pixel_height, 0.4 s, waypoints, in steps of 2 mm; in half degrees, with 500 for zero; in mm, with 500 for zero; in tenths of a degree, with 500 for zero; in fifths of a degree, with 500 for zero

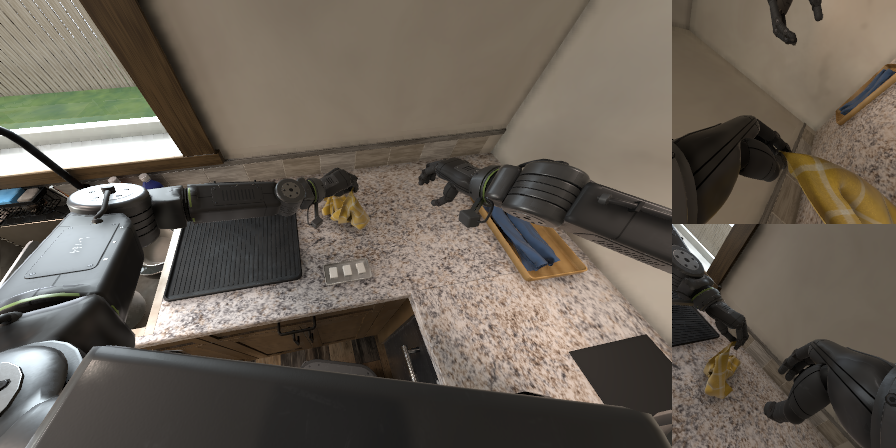R 201 351 337, -13 94 31, -36 -34 87, 38, tips 13 14 105, 18 65 105, 3 65 106, -10 65 102, -24 67 91. L 45 467 451, 47 77 43, -71 62 -34, 0, tips 11 -49 97, 18 -46 104, 3 -45 104, -10 -41 102, -23 -44 92. Base. Head 6 54. Camera 1603, 0 81 58, 100 0 0

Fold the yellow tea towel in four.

R429190626500500500501t500501500i500500500m500500500r500500500l500500500 L357172598500494495500t506486491i498517492m501507496r500500500l500500500
